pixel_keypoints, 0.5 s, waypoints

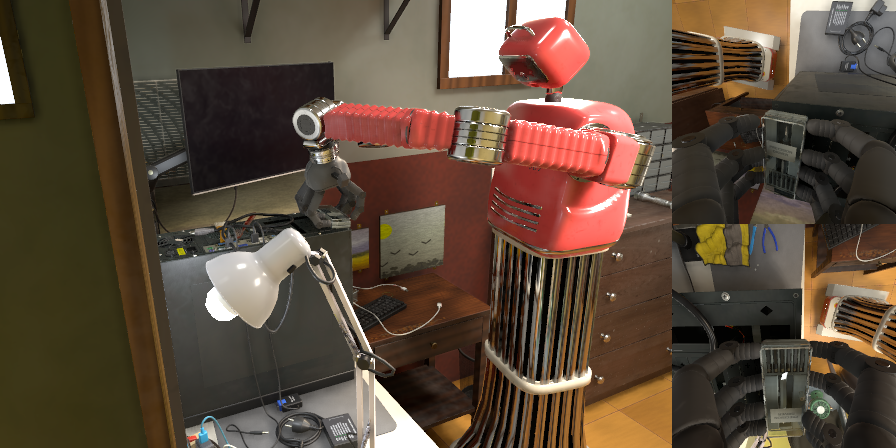R -26 -16 1227, -2 96 28, 92 -10 39, 41, tips 19 -27 128, 18 29 132, -18 29 133, -18 -27 129. L 3 -9 1161, 18 87 46, -89 35 -30, 47, tips 18 30 130, 18 -33 138, -18 -29 133, -18 27 130. Camera 758, -3 -95 -31

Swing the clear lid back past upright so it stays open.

R492409501482486504500483499t499513495i499474488m499475489r499524487 L496420505492500504516488503t500500500i500504495m500496505r500499500
